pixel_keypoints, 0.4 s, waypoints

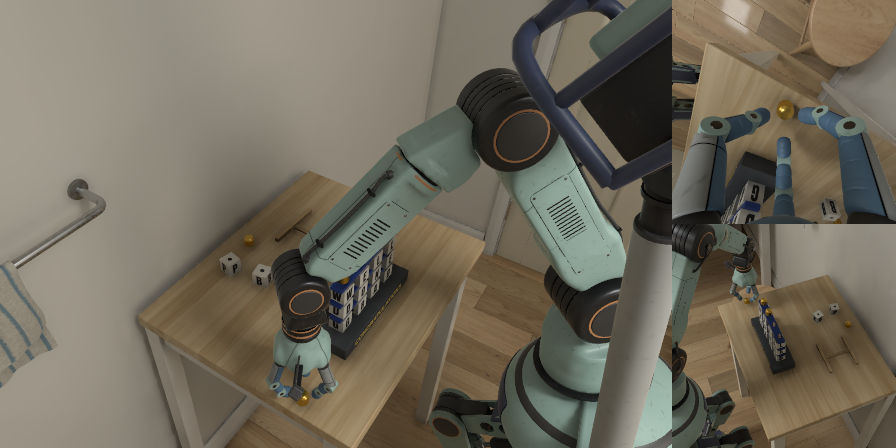R -55 271 954, -2 75 66, -84 -37 40, 37, tips 0 -26 147, 23 13 147, -23 13 147. Base. Camera 880, 3 -75 -66

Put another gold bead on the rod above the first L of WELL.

R464680504480757502451731504t500500500i500500500m499500500 B500500500
